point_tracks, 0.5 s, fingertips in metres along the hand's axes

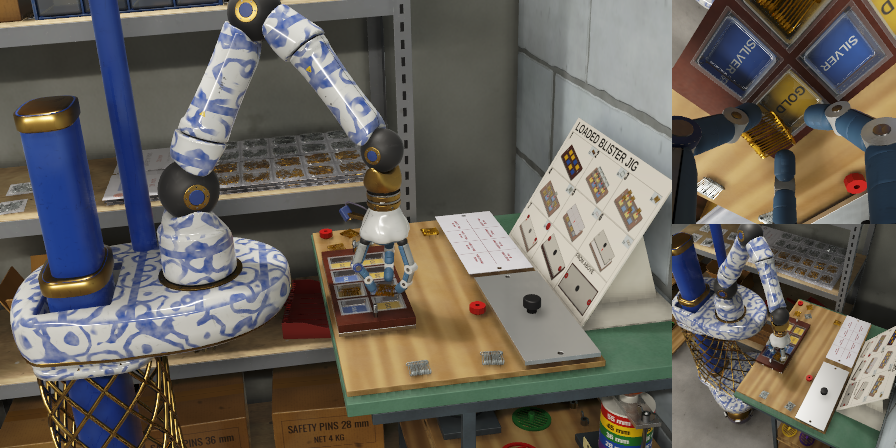R 92 105 1495, 5 92 39, 94 -18 29, 39, tips 0 -28 146, 22 13 146, -25 15 147. Base. Camera 766, -6 -92 -39
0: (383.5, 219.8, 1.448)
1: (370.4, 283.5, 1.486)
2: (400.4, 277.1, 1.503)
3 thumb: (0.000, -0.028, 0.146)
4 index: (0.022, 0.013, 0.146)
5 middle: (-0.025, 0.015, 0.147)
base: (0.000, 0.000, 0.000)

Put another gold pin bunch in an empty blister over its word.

0: (384.5, 224.9, 1.475)
1: (377.2, 287.8, 1.510)
2: (395.6, 280.4, 1.534)
3 thumb: (0.000, -0.026, 0.146)
5 middle: (-0.023, 0.013, 0.146)
